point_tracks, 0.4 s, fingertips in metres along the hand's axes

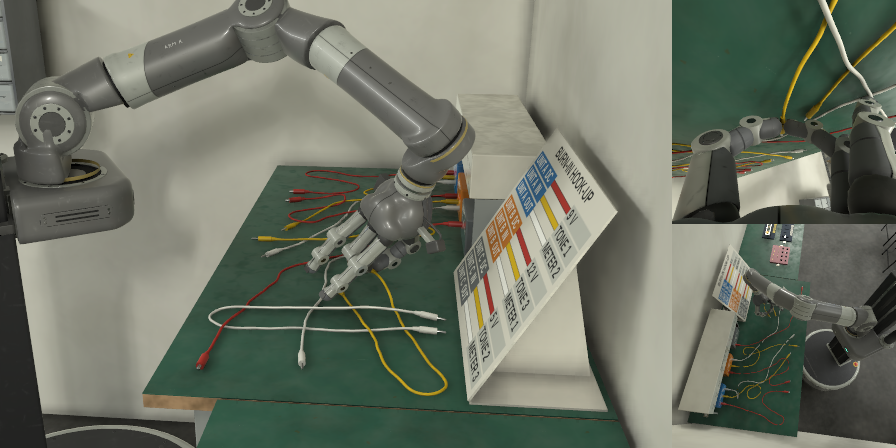R 56 73 1299, -33 73 60, -81 11 -58, 2, tips 0 -15 159, 30 103 174, 0 10 161, -30 95 176. Base. Camera 560, 0 -94 -35
0: (396.4, 214.1, 1.227)
1: (374.0, 266.2, 1.305)
2: (363.8, 268.1, 1.293)
3 thumb: (0.000, -0.015, 0.159)
4 index: (0.030, 0.103, 0.174)
5 middle: (0.000, 0.010, 0.161)
6 ring: (-0.030, 0.095, 0.176)
base: (0.000, 0.000, 0.000)

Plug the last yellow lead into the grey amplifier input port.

0: (402.6, 196.3, 1.289)
1: (371.8, 252.7, 1.345)
2: (367.4, 255.5, 1.328)
3 thumb: (0.000, -0.001, 0.149)
4 index: (0.030, 0.108, 0.170)
5 middle: (0.000, -0.012, 0.146)
